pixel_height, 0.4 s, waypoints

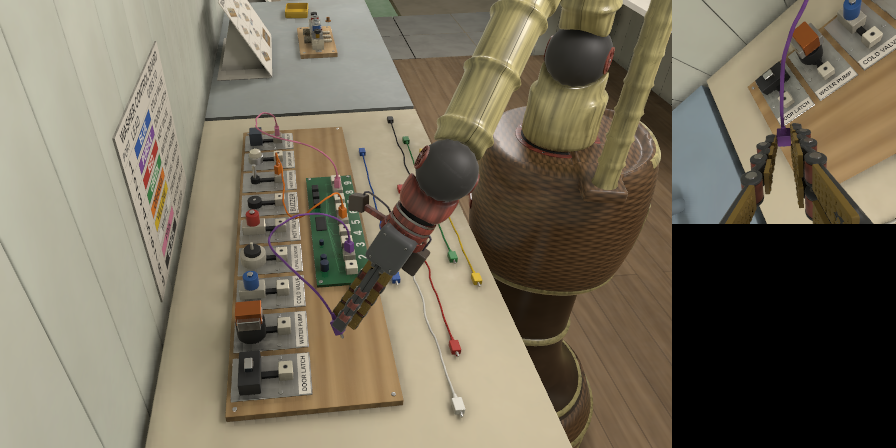R 8 644 591, -48 87 -13, 37 34 86, 16. Base. Camera 807, -1 62 79, 100 1 0

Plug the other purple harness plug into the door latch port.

R319317156527469536484 B500500500
